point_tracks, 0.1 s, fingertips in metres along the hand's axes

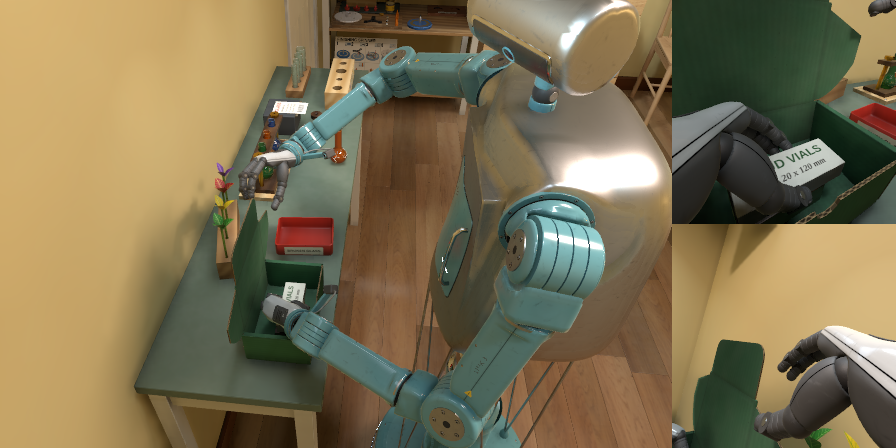R -161 -56 1136, -18 95 -27, -67 -31 -68, 55, tips 15 12 125, 21 82 125, 4 82 126. L -103 180 1159, 16 6 99, 96 22 -17, 43, tips 15 -15 124, 21 -75 125, 4 -72 125. Base. Camera 962, 0 -74 -67
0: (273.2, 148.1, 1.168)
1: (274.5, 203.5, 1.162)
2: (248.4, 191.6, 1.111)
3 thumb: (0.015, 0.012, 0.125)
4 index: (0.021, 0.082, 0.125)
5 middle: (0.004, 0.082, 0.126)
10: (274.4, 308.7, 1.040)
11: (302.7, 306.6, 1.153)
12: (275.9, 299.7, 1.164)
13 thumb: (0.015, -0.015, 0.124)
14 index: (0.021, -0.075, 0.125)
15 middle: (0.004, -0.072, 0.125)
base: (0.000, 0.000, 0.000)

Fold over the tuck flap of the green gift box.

0: (273.2, 148.2, 1.168)
1: (274.7, 203.7, 1.162)
2: (248.3, 191.6, 1.111)
3 thumb: (0.015, 0.011, 0.125)
4 index: (0.021, 0.083, 0.125)
10: (274.9, 311.1, 1.046)
11: (299.9, 308.3, 1.160)
12: (279.5, 303.1, 1.168)
13 thumb: (0.016, -0.027, 0.122)
14 index: (0.021, -0.069, 0.125)
15 middle: (0.005, -0.067, 0.124)
